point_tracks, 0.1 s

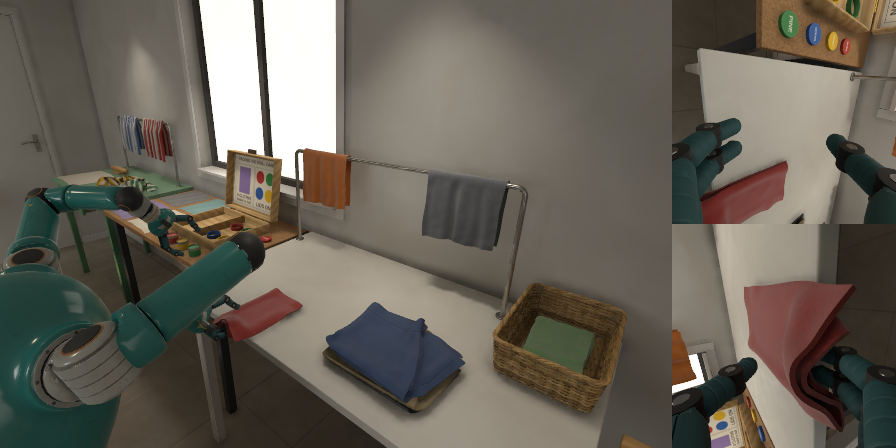R -311 277 1083, 57 22 79, -33 94 -3, 51, tips 0 -34 145, 12 34 146, -12 34 146. L -499 54 1226, 41 54 74, 50 -81 31, 79, tips 0 49 146, 12 -48 147, -12 -48 147. Base. Camera 695, 0 -93 -36
0: (195.0, 315.6, 0.988)
1: (234.3, 305.1, 1.084)
2: (226.2, 327.9, 1.082)
3: (0.000, -0.034, 0.145)
4: (0.012, 0.034, 0.146)
5: (-0.012, 0.034, 0.146)
10: (159.0, 219.5, 1.138)
11: (195.6, 227.0, 1.242)
12: (177.0, 251.3, 1.211)
13: (0.000, 0.049, 0.146)
14: (0.012, -0.048, 0.147)
15: (-0.012, -0.048, 0.147)
base: (0.000, 0.000, 0.000)

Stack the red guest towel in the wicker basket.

0: (194.8, 316.8, 0.988)
1: (233.5, 308.0, 1.084)
2: (226.7, 327.3, 1.082)
3: (0.000, -0.029, 0.145)
4: (0.012, 0.029, 0.147)
5: (-0.012, 0.029, 0.147)
10: (159.0, 219.6, 1.138)
11: (195.6, 227.0, 1.242)
12: (176.9, 251.5, 1.211)
